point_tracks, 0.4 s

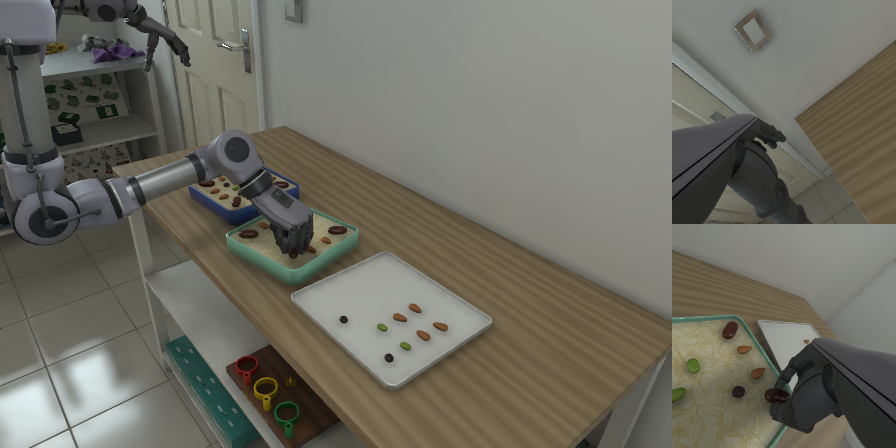R -83 48 996, -1 86 51, 97 14 -22, 7, tips 15 30 124, 22 60 126, 5 44 68, -11 41 61, -27 38 56. L -489 -461 1479, -1 86 51, -80 30 -52, 96, tips 15 12 123, 26 -105 124, 5 -106 125, -16 -106 122, -40 -102 103. Base. Camera 613, 1 -86 -51
0: (290.5, 193.1, 0.935)
1: (286.0, 246.8, 0.999)
2: (299.1, 248.9, 0.993)
3: (0.015, 0.030, 0.124)
4: (0.022, 0.060, 0.126)
5: (0.005, 0.044, 0.068)
6: (-0.011, 0.041, 0.061)
7: (-0.027, 0.038, 0.056)
10: (159.3, 19.9, 1.418)
11: (146.4, 66.8, 1.449)
12: (185.3, 61.2, 1.509)
13: (0.015, 0.012, 0.123)
14: (0.026, -0.105, 0.124)
15: (0.005, -0.106, 0.125)
16: (-0.016, -0.106, 0.122)
17: (-0.040, -0.102, 0.103)
base: (0.000, 0.000, 0.000)

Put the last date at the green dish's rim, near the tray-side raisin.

0: (290.8, 199.4, 0.942)
1: (286.2, 252.3, 1.006)
2: (299.6, 254.5, 1.000)
3: (0.015, 0.029, 0.124)
4: (0.022, 0.061, 0.126)
7: (-0.027, 0.038, 0.055)
10: (159.4, 19.8, 1.418)
11: (146.4, 66.7, 1.449)
12: (185.4, 61.2, 1.509)
